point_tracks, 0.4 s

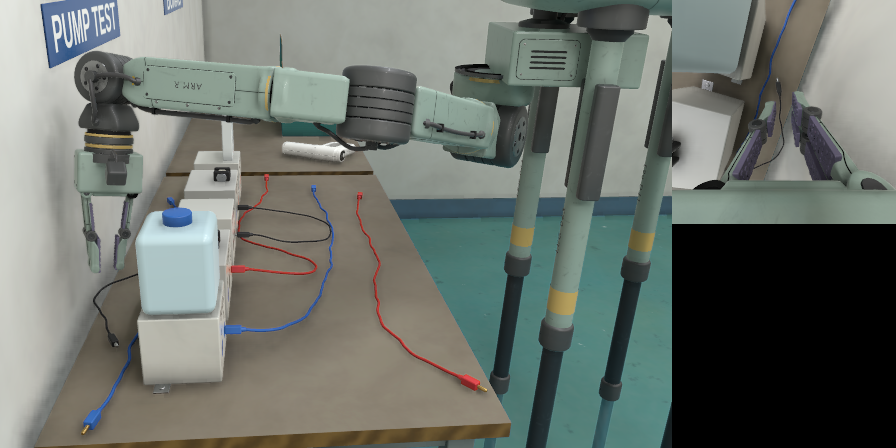R -323 46 908, -8 98 17, -89 0 -45, 20. Base. Camera 512, 2 -93 -36
0: (107.5, 170.7, 0.888)
1: (120.6, 255.1, 0.917)
2: (90.7, 255.9, 0.899)
base: (0.000, 0.000, 0.000)

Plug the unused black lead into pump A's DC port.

0: (109.6, 213.1, 0.908)
1: (121.4, 294.5, 0.937)
2: (92.2, 296.0, 0.918)
